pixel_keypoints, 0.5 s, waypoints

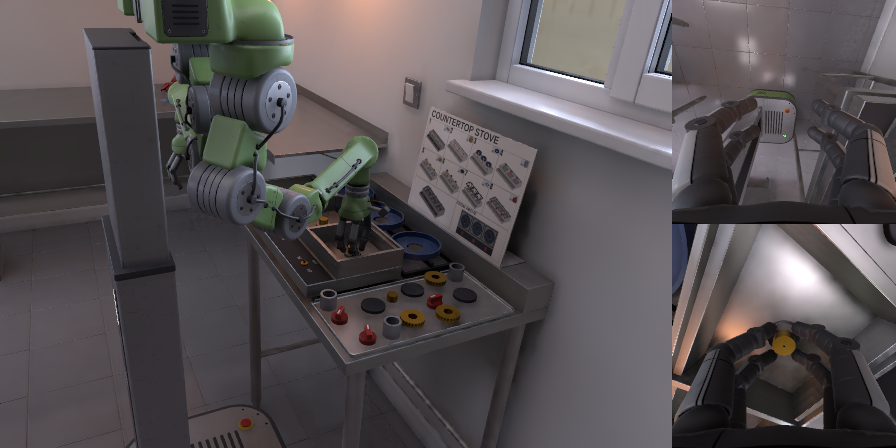R 44 60 1412, -5 90 43, -47 36 -80, 16, tips 18 -16 147, 18 16 147, -18 17 147, -18 -17 147. L -433 -128 1627, -5 90 43, 87 -17 46, 60, tips 18 38 147, 18 -38 146, -18 -38 146, -18 38 146. Base. Camera 728, 5 -90 -43

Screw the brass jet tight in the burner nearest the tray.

R519470500513530497520536503i500500500m500501500r500500500 L353377500369432501341438499t500500500i500499501m500499501r500501501 B500500500
